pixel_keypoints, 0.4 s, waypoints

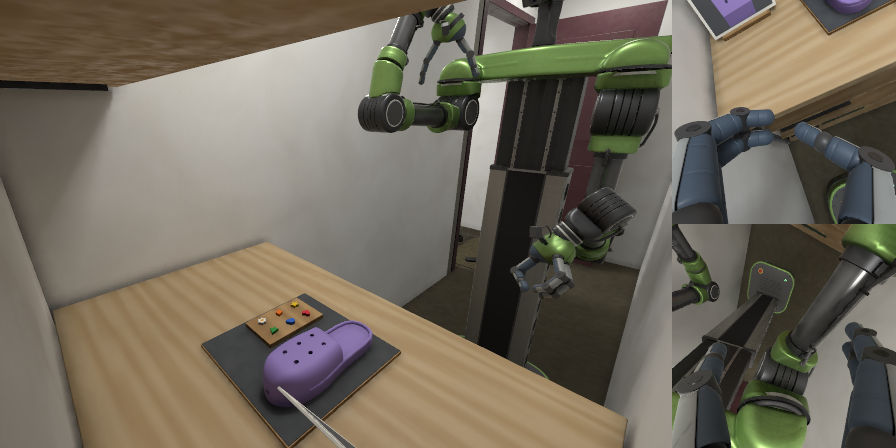R 325 -432 926, 14 90 42, -95 -1 32, 126, tips 0 -75 146, 12 74 147, -12 74 147. L 427 152 697, -56 80 -21, -33 2 94, 20, tips 0 19 129, 12 -18 131, -12 -18 131. Base. Camera 1364, -1 -94 -34

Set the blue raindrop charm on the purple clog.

R611205499 L716535499t500499500i500500500m500500500 B505491500
